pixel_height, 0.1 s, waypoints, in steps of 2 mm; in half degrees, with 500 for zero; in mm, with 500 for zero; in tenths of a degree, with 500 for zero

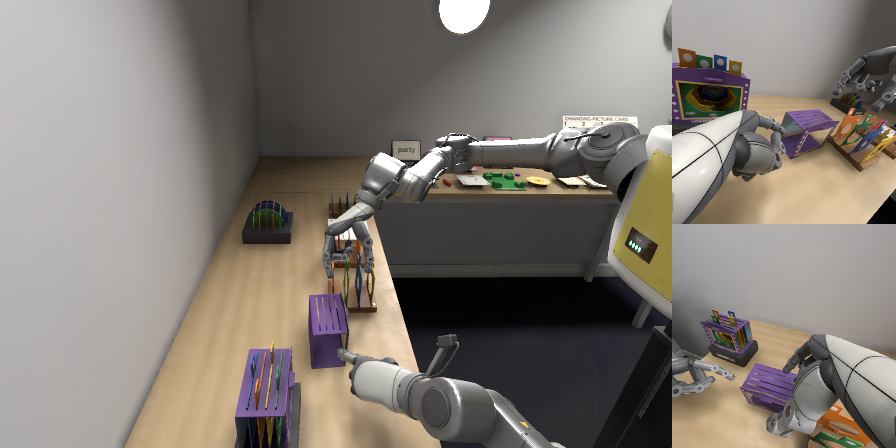R 40 463 690, 14 86 -49, -99 9 -11, 44, tips 12 10 135, 17 93 136, 6 47 88, -11 43 72. L 88 569 521, 12 64 76, 99 1 -16, 0, tips 27 -85 102, 31 -119 131, 6 -43 70, -10 -40 64. Base. Camera 1496, 1 46 89, 100 -2 0

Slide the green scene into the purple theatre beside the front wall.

R348269516500500500524t498486500i506514500m499530538r500500500 L374364463t500500501i501500500m500501499r500500500 B500500500
